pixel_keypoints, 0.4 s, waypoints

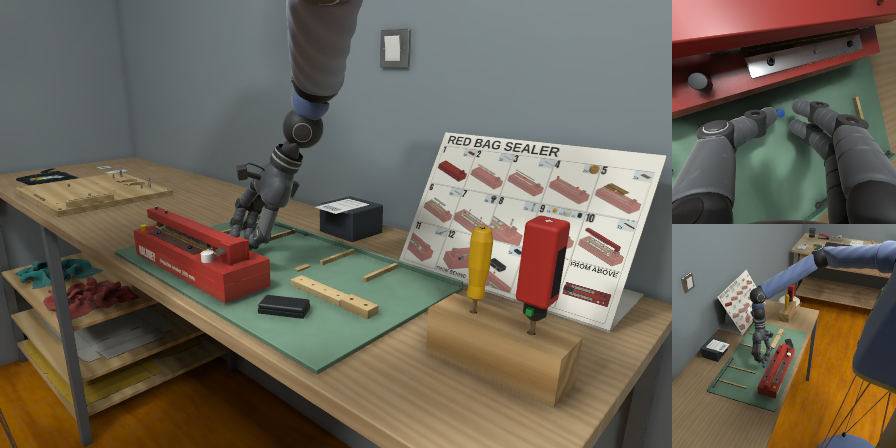R -188 29 1041, -48 80 36, -36 -56 75, 18, tips 0 -21 176, 15 20 178, -15 19 178. Camera 406, 0 -95 -30

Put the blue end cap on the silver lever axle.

R457488494410533496412518492m500500500
